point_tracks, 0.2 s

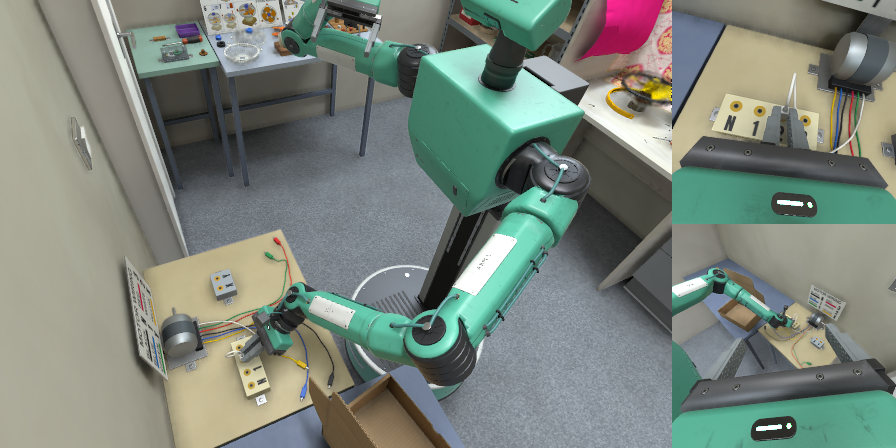R 12 -398 908, -29 93 -20, -96 -29 4, 110. L -221 320 1014, -70 67 22, -47 -68 57, 10. Base. Camera 1034, 5 -66 -75
0: (355.6, -3.1, 0.933)
1: (368.7, 50.0, 0.906)
2: (312.0, 33.8, 0.910)
10: (277.9, 323.2, 0.987)
11: (242.8, 348.3, 1.023)
12: (247.0, 358.8, 1.006)
base: (0.000, 0.000, 0.000)

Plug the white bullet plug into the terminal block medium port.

0: (355.4, -3.2, 0.932)
1: (368.4, 49.9, 0.905)
2: (311.7, 33.7, 0.910)
10: (277.3, 322.9, 0.986)
11: (243.2, 349.7, 1.020)
12: (246.0, 356.7, 1.008)
